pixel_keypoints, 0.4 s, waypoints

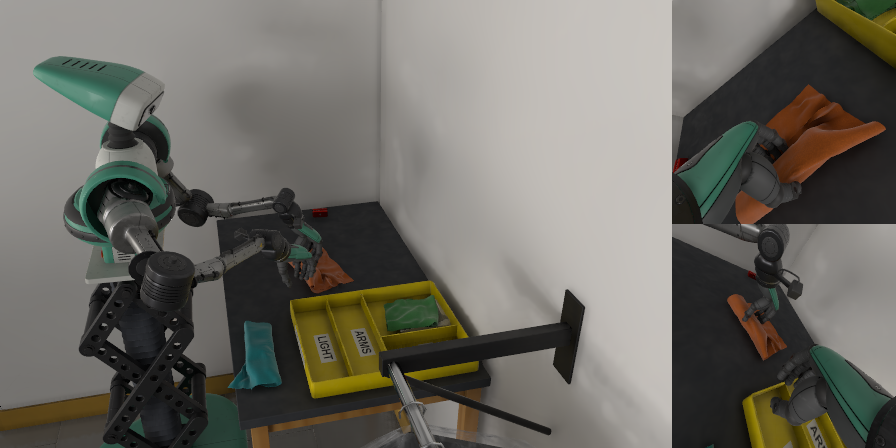R -115 147 1736, 7 84 54, 55 -49 68, 26, tips 15 26 124, 21 68 125, 4 67 125, -13 68 122, -28 69 109. L -96 118 1995, -22 90 38, -91 -5 -41, 39, tips 16 -14 125, 21 -69 126, 4 -68 126, -12 -65 122, -28 -63 110. Base. Camera 1069, -3 -88 -47

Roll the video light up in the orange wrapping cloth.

R452525500453585502461573498t499499500i500500500m500501501r500500500l500500500 L486506508464552502475557500t500481497i500511498m500506498r500502499l500500500 B500500500
